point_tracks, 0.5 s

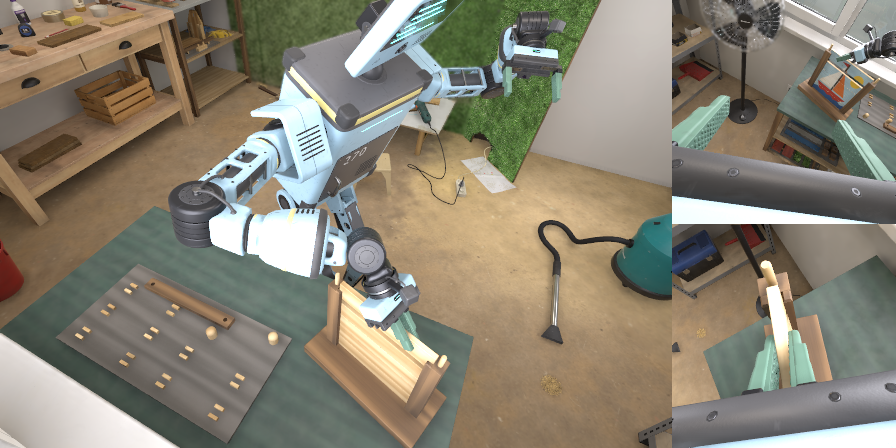R 144 226 707, 44 86 25, -68 50 -53, 11. L 490 -326 911, -13 95 -27, -99 -13 2, 110. Base. Camera 930, 3 -70 -71
0: (384.2, 289.0, 0.677)
1: (413.7, 334.2, 0.715)
2: (404.5, 345.0, 0.699)
10: (530.4, 52.7, 0.943)
11: (505.2, 89.3, 0.912)
12: (557.2, 95.6, 0.910)
base: (0.000, 0.000, 0.000)

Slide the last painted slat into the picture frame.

0: (382.3, 293.9, 0.690)
1: (410.0, 339.9, 0.725)
2: (404.1, 346.9, 0.714)
10: (530.3, 52.7, 0.944)
11: (505.1, 89.3, 0.912)
12: (557.1, 95.6, 0.910)
